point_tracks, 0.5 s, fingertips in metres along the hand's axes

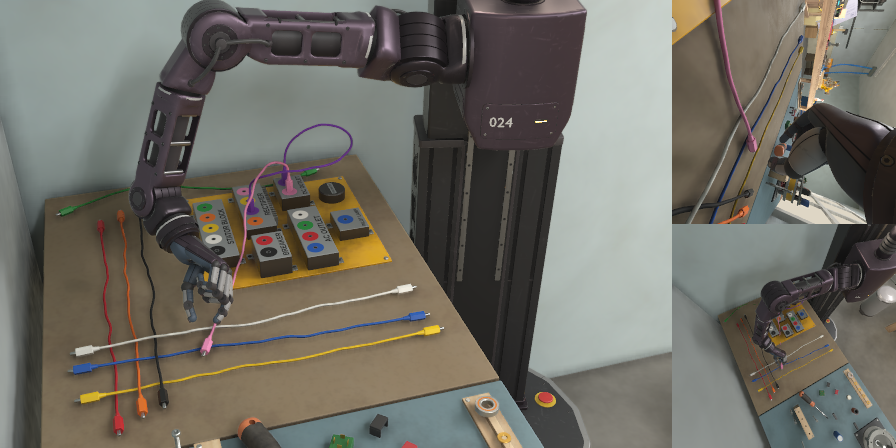R -191 134 1221, -8 95 -32, 99 5 -10, 13, tips 13 21 104, 12 58 105, 6 37 62, -8 33 56, -18 33 50. Base. Camera 829, -1 -84 -55
0: (214.1, 236.4, 1.259)
1: (192.8, 313.9, 1.222)
2: (215.2, 315.3, 1.219)
3 thumb: (0.013, 0.021, 0.104)
4 index: (0.012, 0.058, 0.105)
5 middle: (0.006, 0.037, 0.062)
6 ring: (-0.008, 0.033, 0.056)
7 little: (-0.018, 0.033, 0.050)
base: (0.000, 0.000, 0.000)

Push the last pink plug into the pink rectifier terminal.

0: (217.2, 245.4, 1.283)
1: (199.9, 321.8, 1.245)
2: (214.9, 322.7, 1.243)
3 thumb: (0.013, 0.026, 0.103)
4 index: (0.013, 0.053, 0.104)
5 middle: (0.005, 0.037, 0.062)
6 ring: (-0.008, 0.034, 0.055)
7 little: (-0.018, 0.032, 0.050)
